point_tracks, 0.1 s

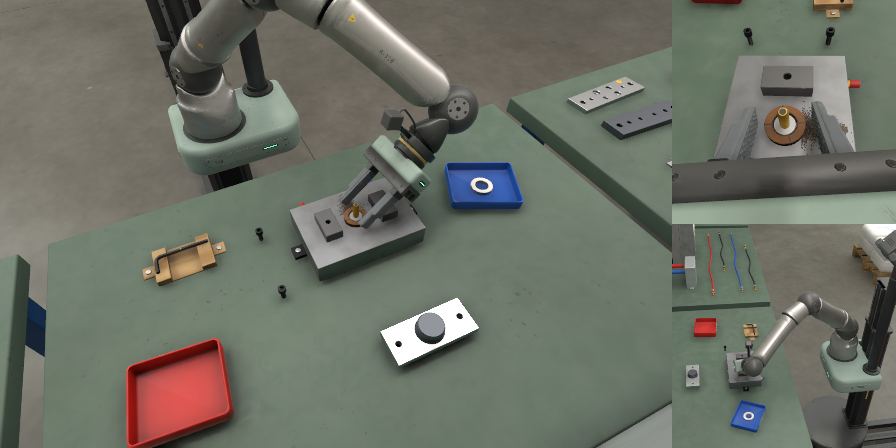R 35 -26 691, -68 70 22, -51 -66 56, 52. Camera 1443, -4 -63 -77
0: (405.7, 156.3, 0.665)
1: (367.3, 222.0, 0.671)
2: (344.7, 195.0, 0.712)

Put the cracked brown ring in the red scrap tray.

0: (405.7, 158.8, 0.670)
1: (367.6, 224.1, 0.676)
2: (345.1, 197.2, 0.716)
